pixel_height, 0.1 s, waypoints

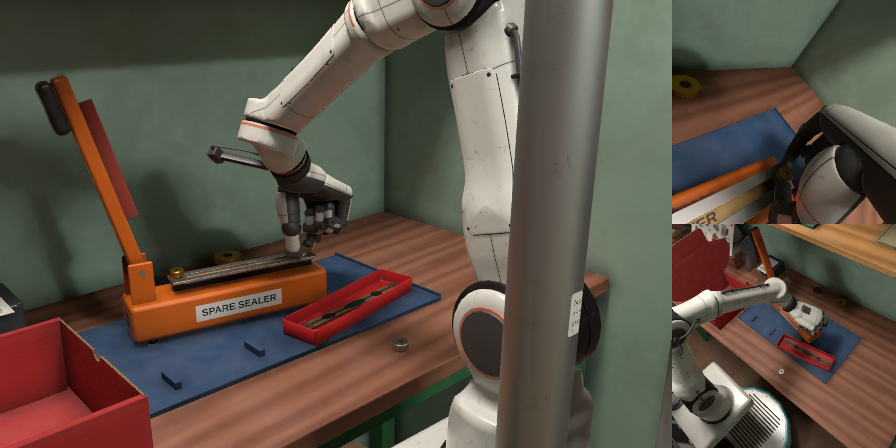R -58 410 1117, 1 100 3, 42 -4 91, 6, tips 22 47 154, 27 84 156, 9 64 89, -14 61 79, -31 60 72. Camera 507, 0 30 95, 100 1 0

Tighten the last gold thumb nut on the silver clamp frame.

R305253096500500500494t506518492i502485492m500499500r500500500l501499501
